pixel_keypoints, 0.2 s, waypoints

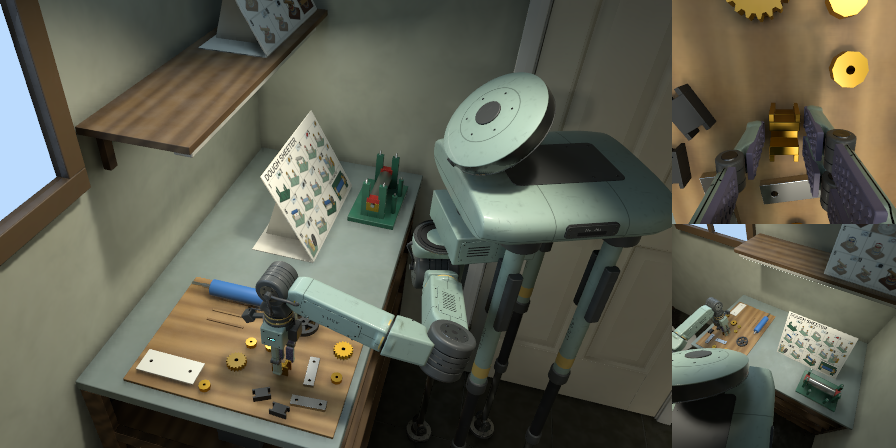R -126 314 1290, -3 79 61, 33 -57 75, 31. Base. Camera 1082, 3 -79 -61

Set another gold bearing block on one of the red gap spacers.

R443652503 B500500500
